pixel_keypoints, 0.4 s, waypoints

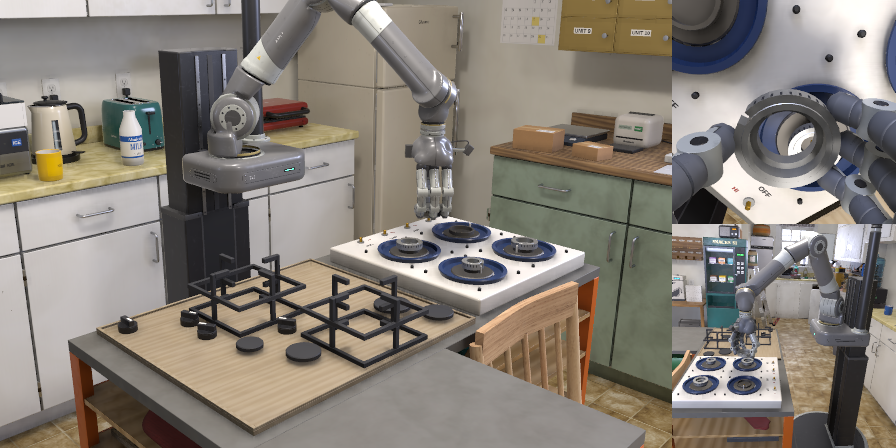R 232 -47 1820, 0 95 30, 5 30 -95, 72, tips 0 -46 176, 30 39 178, 0 49 178, -30 38 177. Base. Camera 645, 0 -96 -30

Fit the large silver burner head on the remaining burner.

R624401554623463548621475559t500520496i500491499m500482498r500493499 B500500500
